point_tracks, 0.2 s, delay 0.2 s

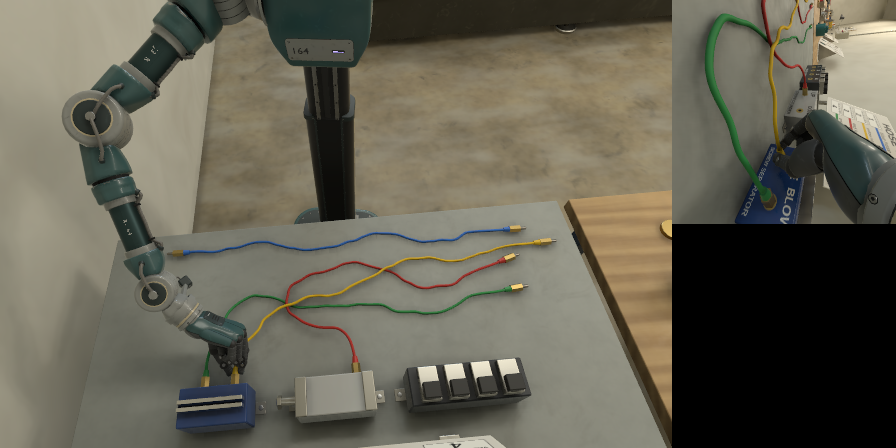R -206 294 848, 14 97 22, 99 -15 4, 0, tips 17 37 124, 16 59 126, 7 45 62, -10 43 56, -22 42 51. Base. Camera 910, -4 -53 -85
0: (221.5, 313.6, 0.822)
1: (228.3, 368.8, 0.848)
2: (238.1, 367.2, 0.849)
3: (0.017, 0.037, 0.124)
4: (0.016, 0.059, 0.126)
5: (0.007, 0.045, 0.062)
6: (-0.010, 0.043, 0.056)
7: (-0.022, 0.042, 0.051)
base: (0.000, 0.000, 0.000)

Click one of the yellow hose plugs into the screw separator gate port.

0: (219.6, 305.0, 0.815)
1: (225.6, 361.0, 0.841)
2: (237.5, 359.0, 0.842)
3: (0.018, 0.034, 0.124)
4: (0.016, 0.062, 0.126)
5: (0.007, 0.045, 0.063)
6: (-0.010, 0.042, 0.056)
7: (-0.021, 0.042, 0.051)
base: (-0.001, 0.000, -0.001)
